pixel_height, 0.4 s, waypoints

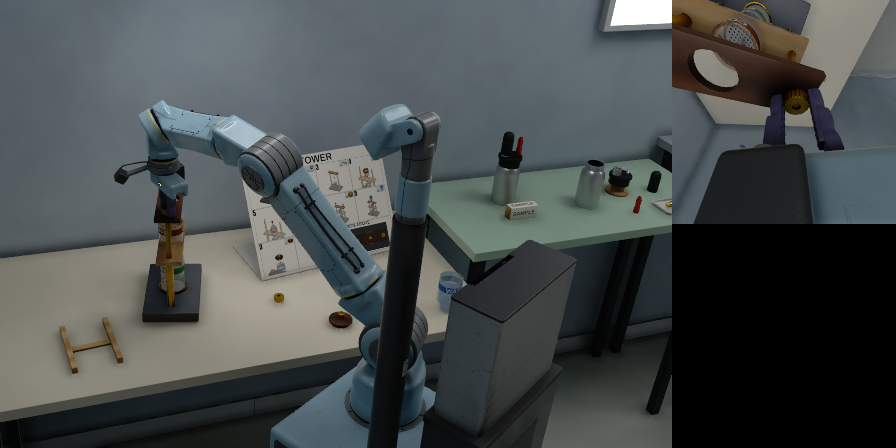R -324 866 1599, 0 100 0, 59 0 -81, 24. Base. Camera 1159, 3 49 87, 100 -6 0

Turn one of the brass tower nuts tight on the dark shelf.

R169204294501606501476 B500500500
